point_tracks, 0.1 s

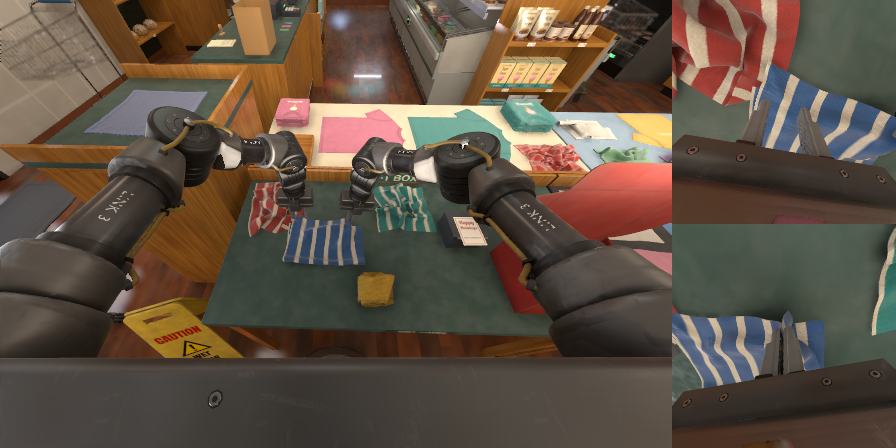R 52 -23 818, -17 55 81, 98 7 16, 2. L -130 -32 806, 0 56 83, 100 0 0, 35. Base. Head 0 54. Camera 1502, 0 -58 -81
0: (357.5, 195.2, 0.720)
1: (346.1, 216.5, 0.816)
2: (352.1, 217.0, 0.820)
10: (293.9, 191.5, 0.707)
11: (306.7, 214.0, 0.806)
12: (291.3, 214.0, 0.806)
base: (0.000, 0.000, 0.000)
head: (-0.001, 0.950)

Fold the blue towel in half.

0: (360.4, 195.7, 0.736)
1: (347.7, 216.4, 0.831)
2: (353.7, 216.9, 0.836)
10: (299.9, 190.2, 0.726)
11: (311.7, 212.3, 0.826)
12: (296.7, 212.1, 0.826)
head: (-0.002, 0.949)
